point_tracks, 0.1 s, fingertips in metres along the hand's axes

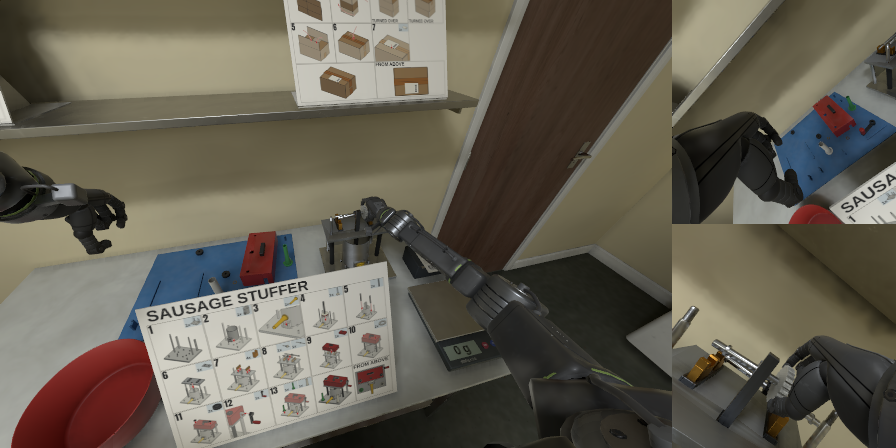R 100 -41 816, -27 25 93, -20 -96 20, 26, tips 9 14 104, 12 67 105, 6 38 53, -9 36 47, -19 35 43. L -365 23 384, 0 77 64, 24 62 -75, 22, tips 13 -15 91, 14 -63 91, 6 -36 62, -8 -34 55, -18 -33 50. Base. Head -13 40. Camera 730, 0 -76 -64
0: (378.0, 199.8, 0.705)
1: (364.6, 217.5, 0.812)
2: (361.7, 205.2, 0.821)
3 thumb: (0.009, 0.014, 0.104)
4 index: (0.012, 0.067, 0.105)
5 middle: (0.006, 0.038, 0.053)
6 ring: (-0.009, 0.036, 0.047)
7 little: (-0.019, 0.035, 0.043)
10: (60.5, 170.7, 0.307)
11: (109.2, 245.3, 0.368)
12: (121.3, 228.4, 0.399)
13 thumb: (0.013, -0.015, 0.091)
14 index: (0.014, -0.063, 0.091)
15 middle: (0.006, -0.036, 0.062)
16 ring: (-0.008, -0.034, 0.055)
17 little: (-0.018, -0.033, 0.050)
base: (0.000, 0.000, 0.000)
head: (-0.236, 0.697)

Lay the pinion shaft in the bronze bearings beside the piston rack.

0: (377.9, 201.2, 0.705)
1: (363.9, 216.4, 0.814)
2: (362.0, 208.1, 0.820)
3 thumb: (0.015, 0.053, 0.089)
4 index: (0.019, 0.027, 0.090)
5 middle: (0.006, 0.038, 0.052)
7 little: (-0.018, 0.035, 0.043)
10: (61.0, 170.8, 0.308)
11: (109.3, 245.3, 0.369)
12: (121.4, 228.3, 0.400)
13 thumb: (0.013, -0.014, 0.091)
14 index: (0.014, -0.064, 0.091)
15 middle: (0.005, -0.037, 0.063)
16 ring: (-0.009, -0.034, 0.055)
